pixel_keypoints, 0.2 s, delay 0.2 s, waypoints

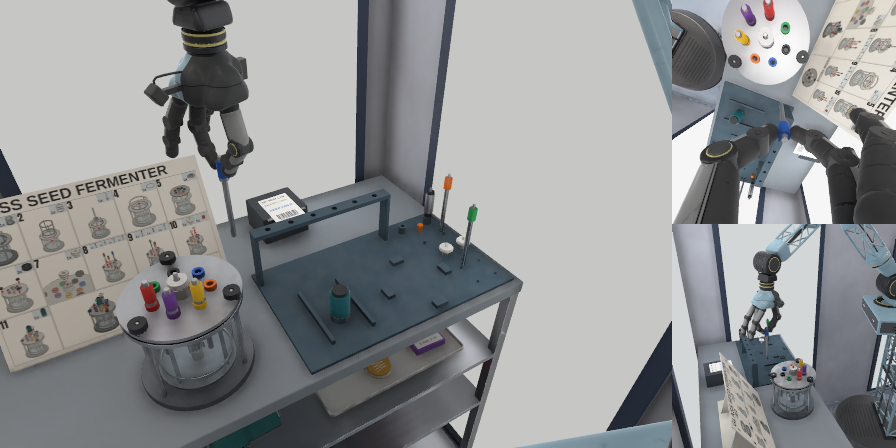R -188 -104 748, -3 79 61, -76 -42 50, 12, tips 0 -19 175, 30 95 176, 0 17 177, -30 95 176. Camera 690, -1 -82 -58

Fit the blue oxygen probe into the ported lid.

R330294384350415399340411386t500513495i500500500m500480491r500500500
